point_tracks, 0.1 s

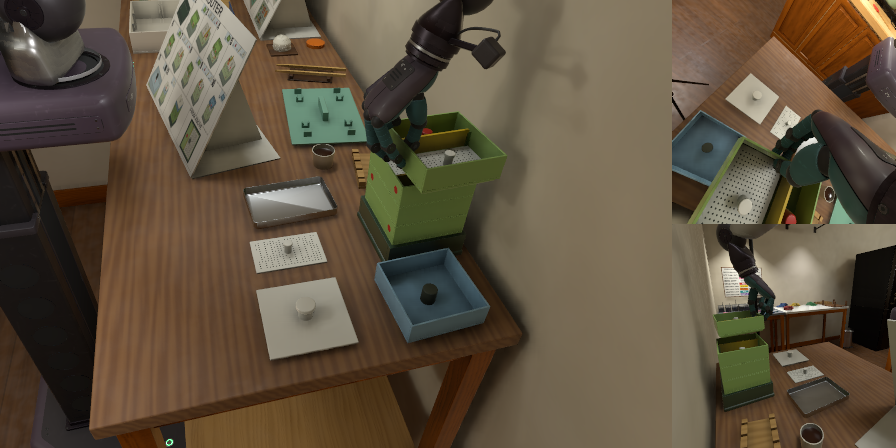R 93 -98 723, 19 68 71, -94 34 -8, 0, tips 15 38 124, 24 51 125, 7 52 125, -10 41 58, -22 41 52. Base. Camera 625, 6 -74 -67
0: (390.6, 80.7, 0.637)
1: (406.2, 152.1, 0.723)
2: (393.2, 156.7, 0.722)
3: (0.015, 0.038, 0.124)
4: (0.024, 0.051, 0.125)
5: (0.007, 0.052, 0.125)
6: (-0.010, 0.041, 0.058)
7: (-0.022, 0.041, 0.052)
base: (0.000, 0.000, 0.000)

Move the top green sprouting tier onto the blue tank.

0: (405.7, 115.5, 0.590)
1: (423.2, 186.5, 0.676)
2: (409.4, 191.9, 0.674)
3: (0.018, 0.060, 0.115)
4: (0.021, 0.040, 0.121)
5: (0.005, 0.043, 0.120)
6: (-0.010, 0.041, 0.057)
7: (-0.022, 0.042, 0.051)
